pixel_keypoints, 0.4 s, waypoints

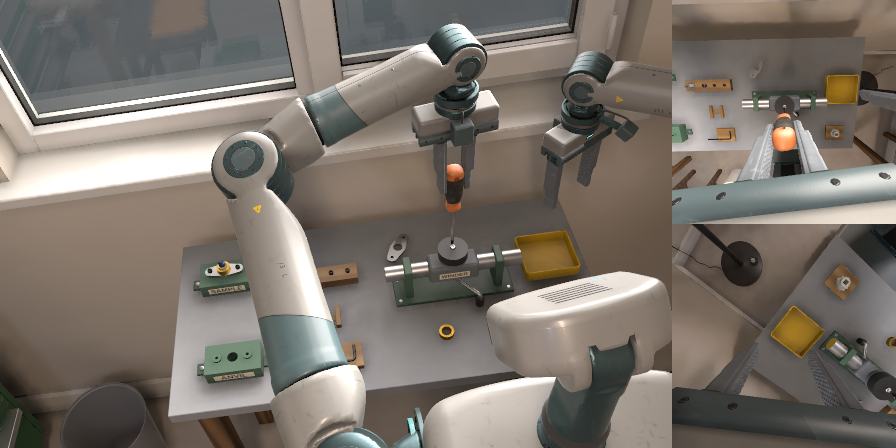R 442 -66 1294, 12 66 74, -82 49 -30, 80. L 203 -73 1169, 11 66 74, 97 -23 5, 31. Base. Camera 1151, -11 -66 -74

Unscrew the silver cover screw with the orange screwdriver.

R737378500 L619363507629437506606445506 B500500500
